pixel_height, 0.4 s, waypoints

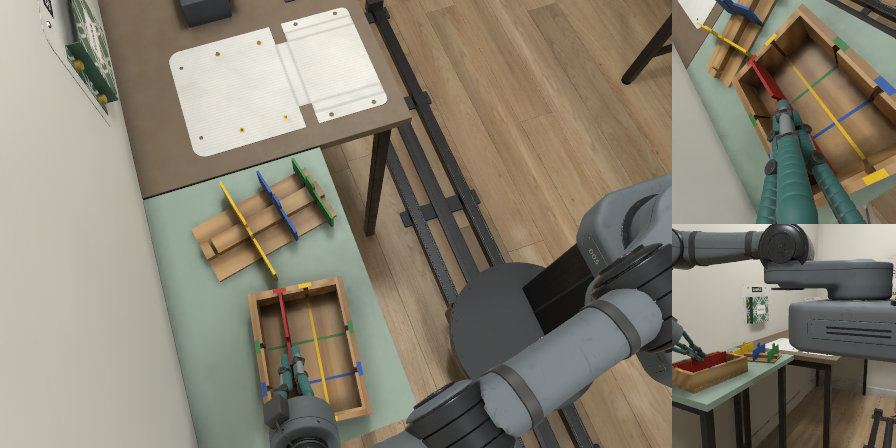R -82 943 126, -17 66 73, 97 1 22, 10. Base. Camera 1024, -1 93 37, 100 1 0

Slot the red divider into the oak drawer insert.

R292359073500500500490
